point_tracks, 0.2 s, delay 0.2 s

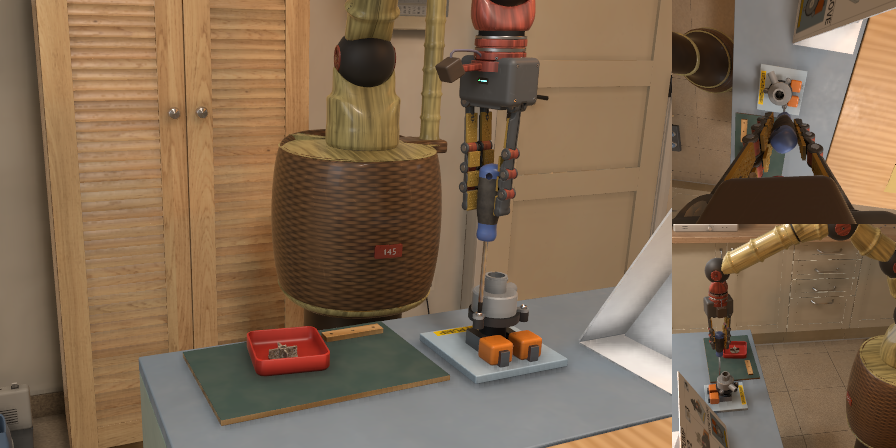R 201 -36 961, -1 96 27, 56 23 -79, 32. Base. Camera 445, 2 -97 -26
0: (495.5, 103.1, 0.928)
1: (474.9, 191.5, 0.982)
2: (503.6, 199.5, 0.941)
base: (0.000, 0.000, 0.000)

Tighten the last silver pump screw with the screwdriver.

0: (493.8, 108.6, 0.931)
1: (479.3, 197.1, 0.981)
2: (496.7, 204.2, 0.945)
